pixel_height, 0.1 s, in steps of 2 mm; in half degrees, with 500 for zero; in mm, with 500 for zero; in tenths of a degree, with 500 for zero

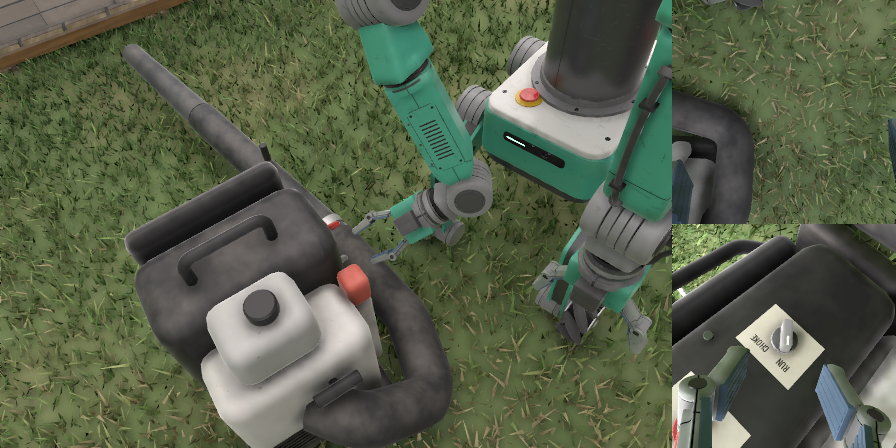R -69 852 571, -82 57 -4, 43 56 -71, 49. L 226 710 336, 0 100 0, 71 0 -70, 116. Base. Camera 1114, -12 80 59, 99 15 0

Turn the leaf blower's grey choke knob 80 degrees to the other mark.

R365247125505497510500 L585313202500500500500 B500500500
